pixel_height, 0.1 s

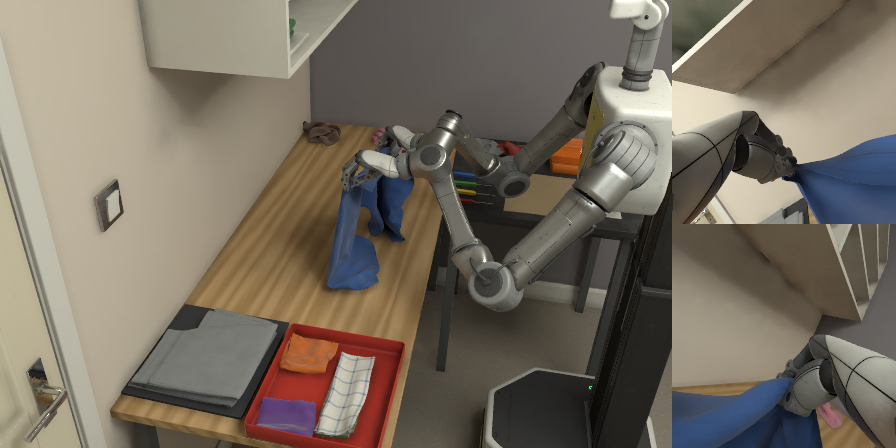R 132 900 1851, -50 78 37, -34 -57 75, 0, tips 17 40 135, 26 54 136, 5 54 137, -12 51 131. L 37 840 1553, -60 79 15, 76 62 -19, 0, tips 18 -46 135, 27 -56 136, 8 -54 135, -11 -51 132. Base. Camera 1195, 0 53 85, 100 0 0

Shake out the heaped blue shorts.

R379159273t507546474i491473485m499484490 L349190332500500500500t507454473i491527486m498512493r500500499 B500500500
